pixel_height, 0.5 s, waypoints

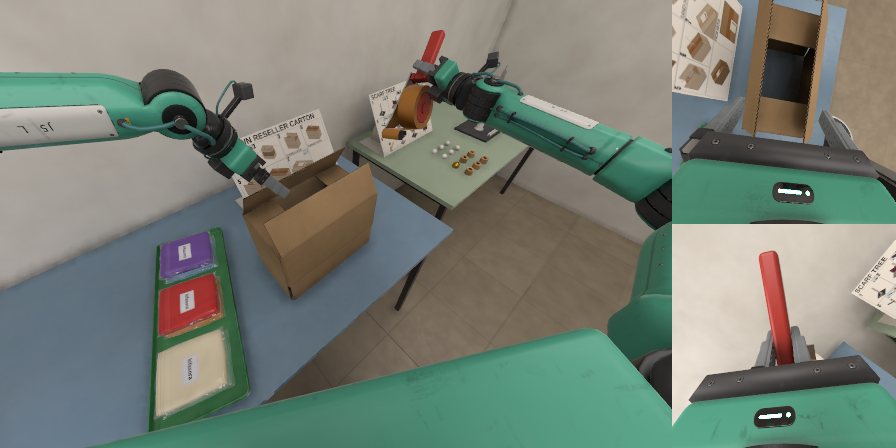R 227 226 749, -51 -5 86, 60 70 39, 22. L -146 330 418, 38 87 33, 66 -1 -75, 110. Base. Head -11 49. Camera 698, 0 75 66, 100 0 0

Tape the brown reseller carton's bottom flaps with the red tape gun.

R408110355492483519478 L266177368500500500500 B500500500
